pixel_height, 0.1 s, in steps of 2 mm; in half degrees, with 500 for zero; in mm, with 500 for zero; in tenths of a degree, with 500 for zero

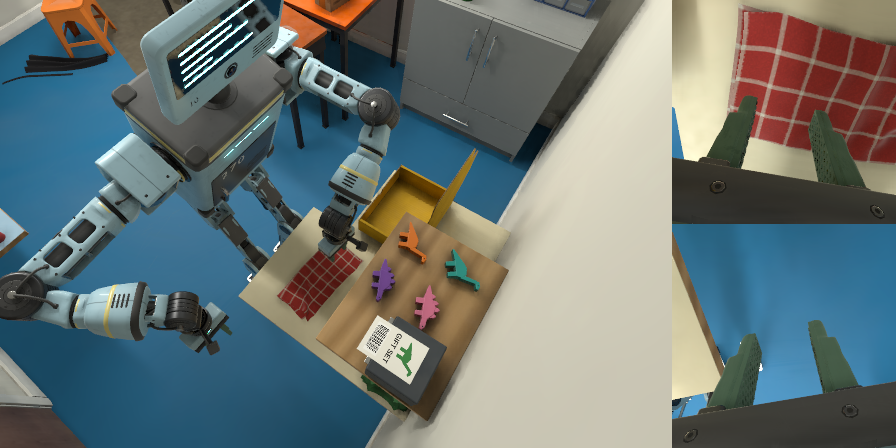R -348 1051 202, 15 98 -11, -60 0 -80, 40. L -33 1109 479, -1 100 0, -68 -1 -74, 44. Base. Camera 1936, -3 89 46, 100 3 0

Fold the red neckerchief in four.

R220338443 L342246412500500500500 B500500500
